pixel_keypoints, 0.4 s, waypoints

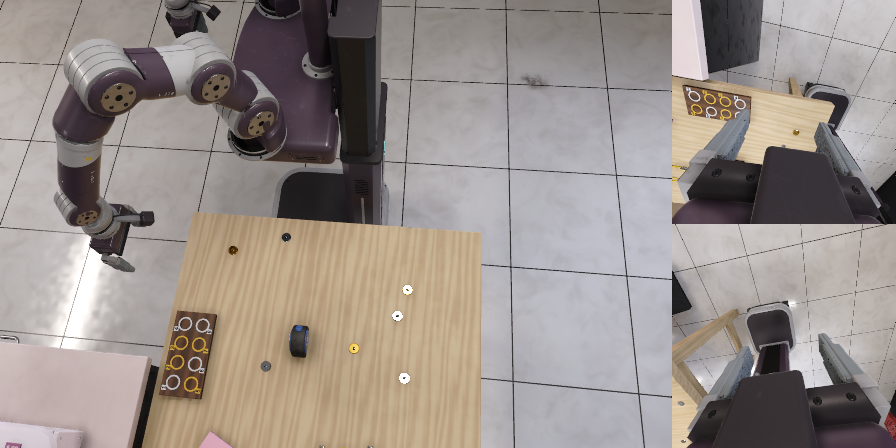R -371 -485 1402, 7 37 93, 10 -93 36, 94. L -446 47 1142, 7 37 93, 10 -93 36, 94. Base. Camera 1260, -7 -37 -93

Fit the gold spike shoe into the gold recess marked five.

R348181500359256500367206500 L272499499304494499292567499 B507500500
